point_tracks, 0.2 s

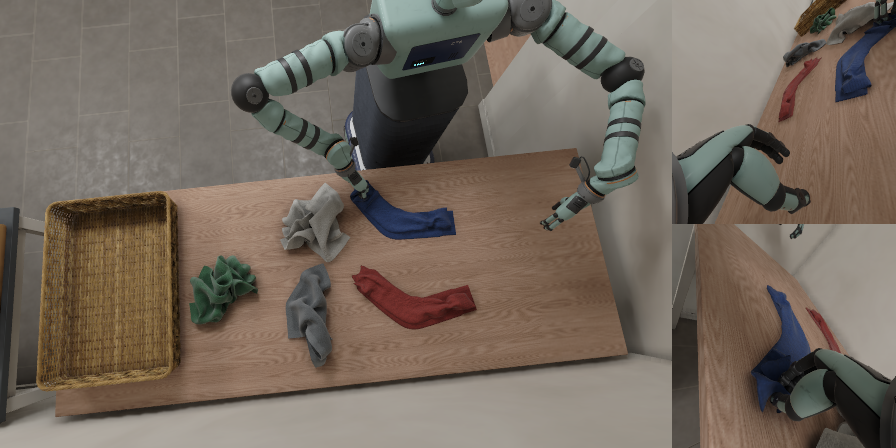R 77 -116 1220, 4 23 97, 65 73 -19, 1, tips 13 36 102, 17 49 104, 3 50 104. L 618 -25 1052, 1 20 98, 61 -78 15, 46, tips 13 -10 105, 18 -69 106, 3 -69 106. Base. Camera 1186, -1 -20 -98
0: (358.9, 175.8, 1.103)
1: (355.8, 186.1, 1.222)
2: (360.1, 190.7, 1.218)
3: (0.013, 0.036, 0.102)
4: (0.017, 0.049, 0.104)
5: (0.003, 0.050, 0.104)
10: (575.6, 204.2, 0.935)
11: (554.9, 205.7, 1.057)
12: (543.1, 223.3, 1.047)
13: (0.013, -0.010, 0.105)
14: (0.018, -0.069, 0.106)
15: (0.003, -0.069, 0.106)
base: (0.000, 0.000, 0.000)

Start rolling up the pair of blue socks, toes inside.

0: (358.6, 176.2, 1.107)
1: (355.6, 186.4, 1.226)
2: (359.6, 190.7, 1.222)
3: (0.015, 0.049, 0.096)
4: (0.017, 0.040, 0.101)
5: (0.003, 0.047, 0.102)
10: (575.4, 204.4, 0.935)
11: (554.8, 205.8, 1.058)
12: (542.9, 223.5, 1.048)
13: (0.013, -0.010, 0.104)
15: (0.003, -0.069, 0.105)
